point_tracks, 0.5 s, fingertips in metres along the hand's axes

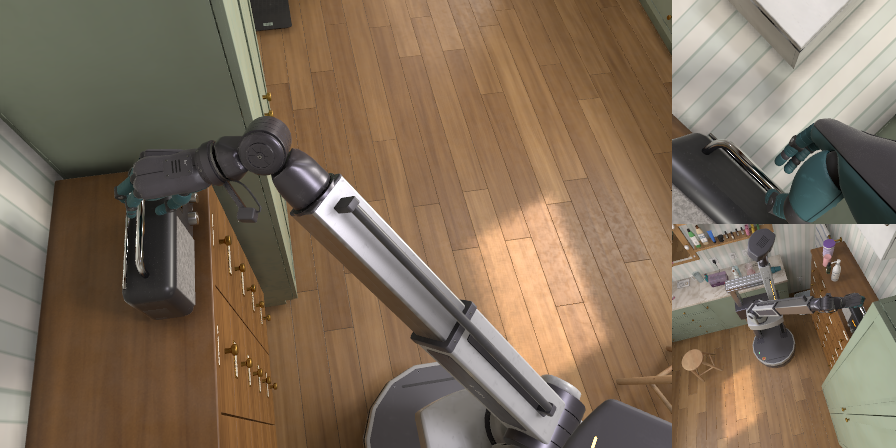R -298 -25 735, -56 38 74, -81 -4 -59, 28, tips 15 26 122, 23 69 123, 6 69 123, -9 31 78, -18 32 70. Camera 2205, 1 -42 -91
0: (168.1, 172.0, 0.647)
1: (161.4, 208.1, 0.749)
2: (129.2, 206.3, 0.721)
3 thumb: (0.015, 0.026, 0.122)
4 index: (0.023, 0.069, 0.123)
5 middle: (0.006, 0.069, 0.123)
6 ring: (-0.009, 0.031, 0.078)
7 little: (-0.018, 0.032, 0.070)

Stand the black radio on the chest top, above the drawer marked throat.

0: (166.0, 172.1, 0.645)
1: (159.1, 208.1, 0.747)
2: (126.9, 206.4, 0.719)
5 middle: (0.007, 0.068, 0.123)
6 ring: (-0.009, 0.031, 0.077)
7 little: (-0.017, 0.032, 0.070)
